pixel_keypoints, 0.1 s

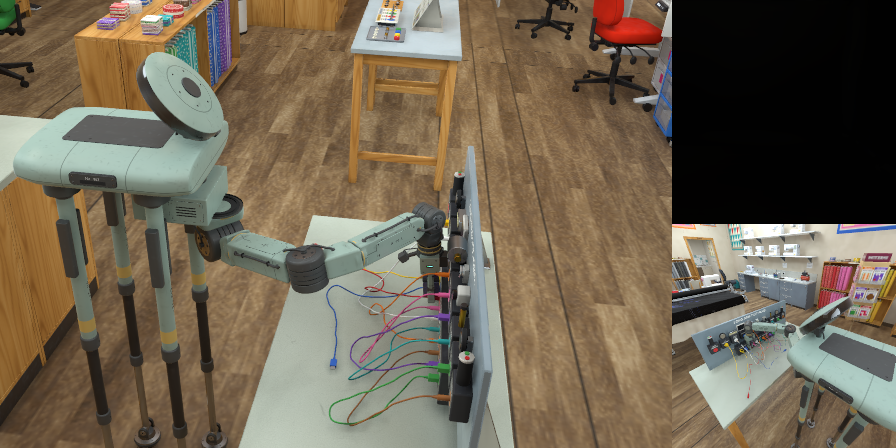R 266 195 1977, 10 86 50, -12 51 -85, 18. Base. Camera 1259, 3 -86 -52

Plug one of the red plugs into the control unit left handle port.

R592549500594596502593610498
